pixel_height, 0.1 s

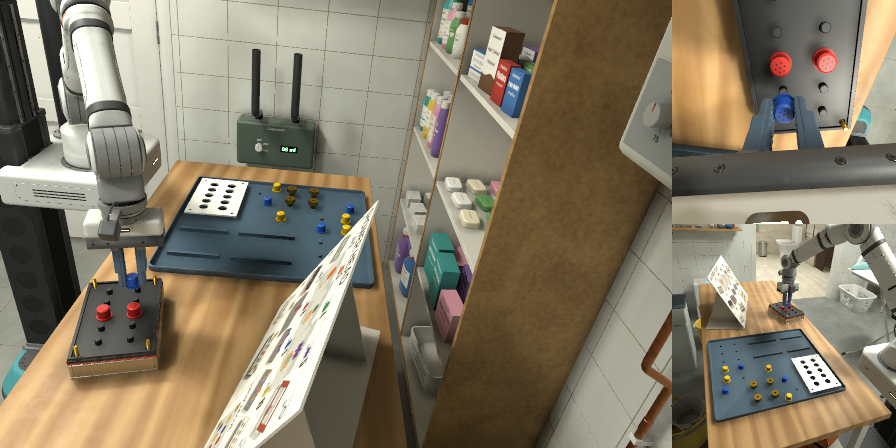R -289 520 664, 0 100 0, -97 0 -24, 19. Base. Camera 614, 5 50 86, 99 -10 0

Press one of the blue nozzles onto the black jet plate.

R132276094500500500491
